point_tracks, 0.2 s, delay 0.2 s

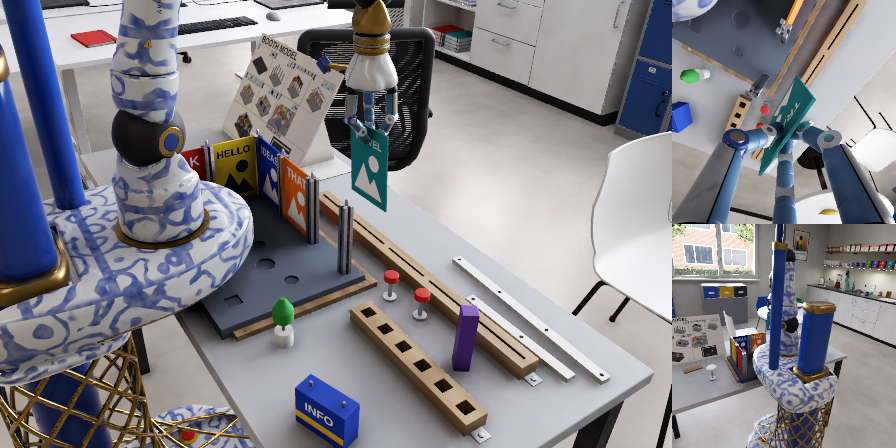R 61 -158 1075, 2 85 52, 84 -29 45, 0, tips 0 -9 146, 6 5 145, -5 5 146. Base. Camera 735, 2 -84 -54
0: (370.2, 67.2, 1.013)
1: (364.6, 135.3, 1.071)
2: (373.8, 132.7, 1.080)
3: (0.000, -0.009, 0.146)
4: (0.006, 0.005, 0.145)
5: (-0.005, 0.005, 0.146)
base: (0.000, 0.000, 0.000)

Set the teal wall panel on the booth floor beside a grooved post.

0: (333.2, 39.3, 0.999)
1: (323.0, 111.7, 1.049)
2: (344.7, 106.8, 1.070)
3: (0.000, 0.015, 0.130)
4: (-0.017, -0.014, 0.125)
5: (0.019, -0.015, 0.123)
